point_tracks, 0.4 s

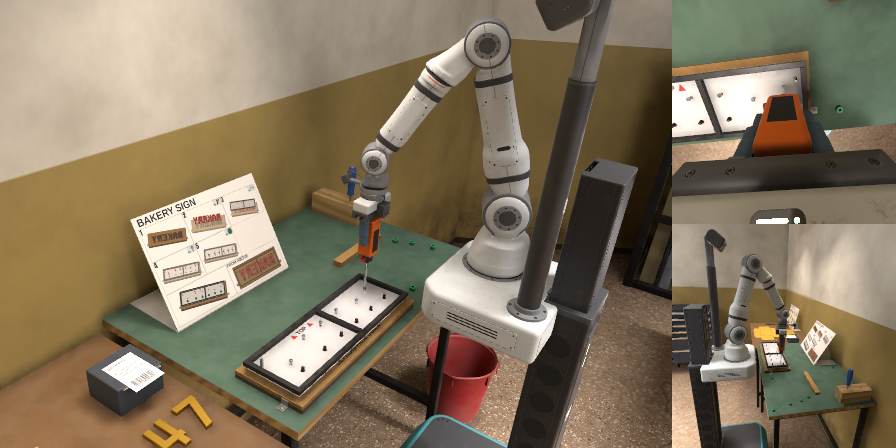R 87 37 1589, -5 89 45, 59 -34 74, 42. Base. Camera 1762, 6 -89 -45
0: (371.6, 195.5, 1.534)
1: (361.5, 241.1, 1.566)
2: (374.2, 232.8, 1.612)
base: (0.000, 0.000, 0.000)

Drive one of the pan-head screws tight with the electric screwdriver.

0: (371.6, 197.9, 1.539)
1: (362.4, 242.8, 1.573)
2: (373.2, 235.9, 1.611)
